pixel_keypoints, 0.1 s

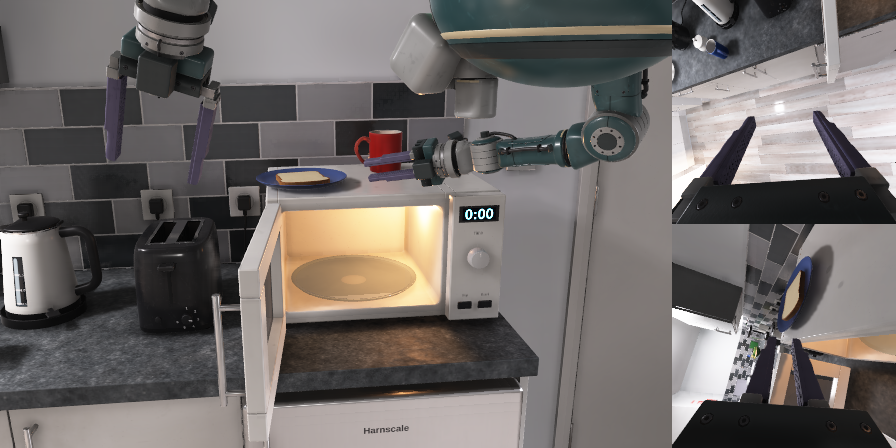R 73 -107 1176, -87 8 49, 30 86 40, 21. L -200 -71 660, -28 77 57, 96 28 8, 80. Camera 1479, -1 -96 -27

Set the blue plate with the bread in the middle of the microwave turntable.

R591405499532403501538432500 L332253500
